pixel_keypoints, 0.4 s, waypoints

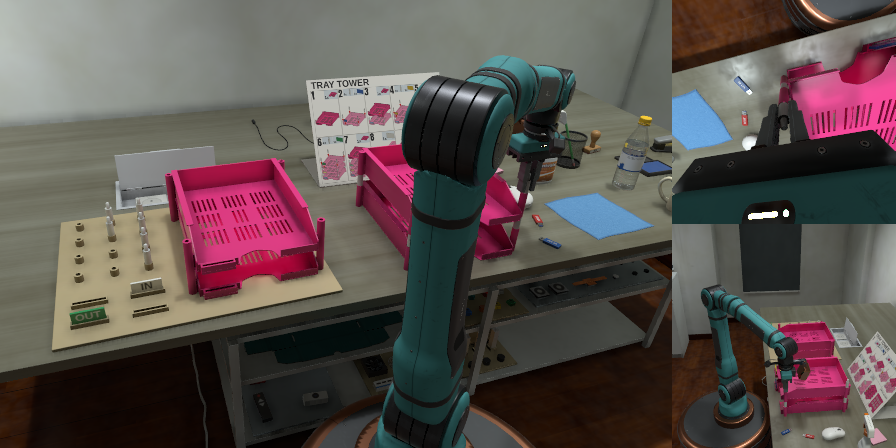R 429 -87 1251, -4 85 52, -94 14 -30, 14. Camera 734, 4 -85 -52

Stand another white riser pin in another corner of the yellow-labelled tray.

R700368501699440504677445497
